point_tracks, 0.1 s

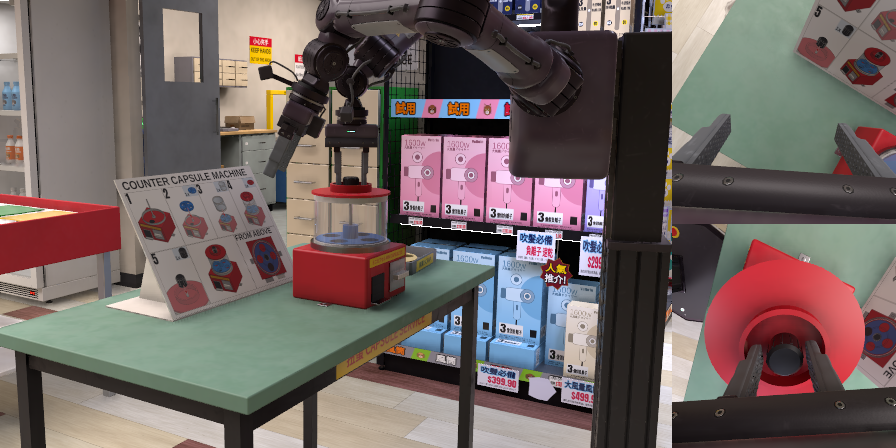R 33 -93 1610, -1 99 16, -100 -1 5, 43. L -106 -103 1348, -42 89 19, 10 -16 98, 106. Base. Camera 420, 1 -99 -16
0: (350.7, 123.6, 1.590)
1: (364.9, 180.0, 1.608)
2: (335.7, 179.7, 1.611)
10: (303.5, 104.7, 1.325)
11: (281.8, 162.8, 1.410)
12: (269.3, 169.0, 1.286)
base: (0.000, 0.000, 0.000)

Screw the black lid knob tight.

0: (350.7, 123.6, 1.590)
1: (363.3, 179.3, 1.622)
2: (336.8, 180.4, 1.597)
10: (303.6, 104.6, 1.325)
11: (281.8, 162.6, 1.410)
12: (269.4, 168.9, 1.286)
